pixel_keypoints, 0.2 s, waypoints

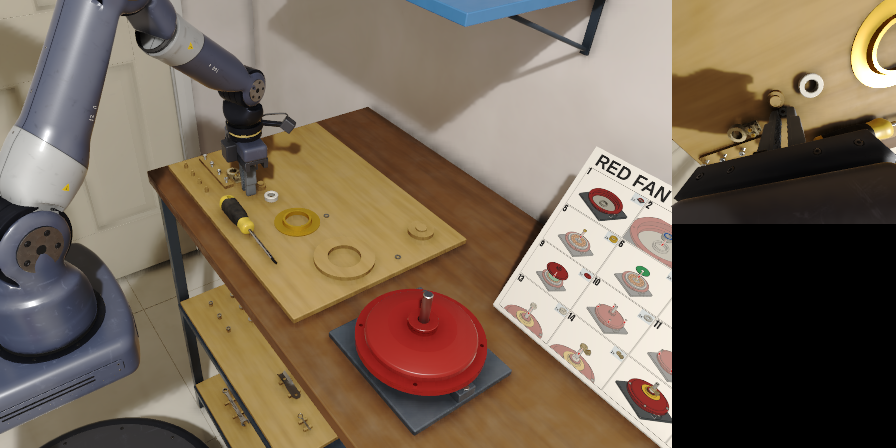R -178 -76 1203, -3 79 62, 47 56 -68, 11. Base. Camera 715, 3 -78 -62

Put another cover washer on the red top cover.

R409367500411439499414448502 B500500500
